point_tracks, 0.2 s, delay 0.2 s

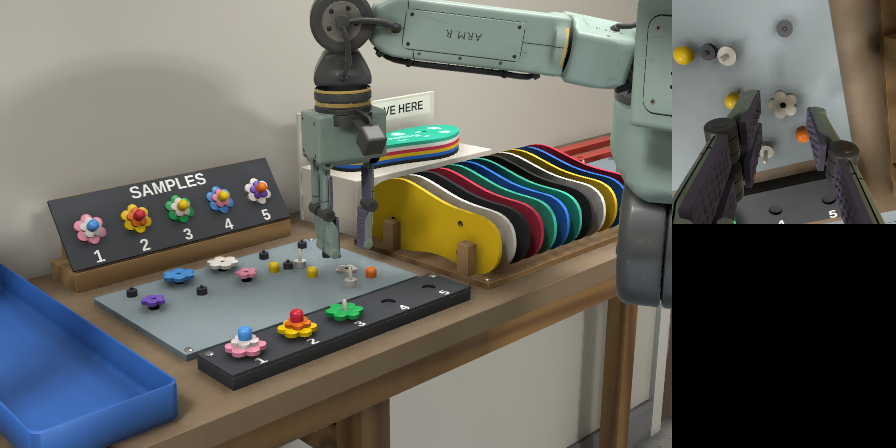R 12 13 1026, 3 95 30, 91 -14 38, 33. Base. Camera 357, -3 -96 -29
0: (342.7, 132.6, 0.990)
1: (324.2, 237.7, 1.016)
2: (366.1, 230.8, 1.036)
base: (0.000, 0.000, 0.000)

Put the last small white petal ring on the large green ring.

0: (343.3, 152.7, 0.996)
1: (324.9, 256.8, 1.022)
2: (366.5, 249.6, 1.042)
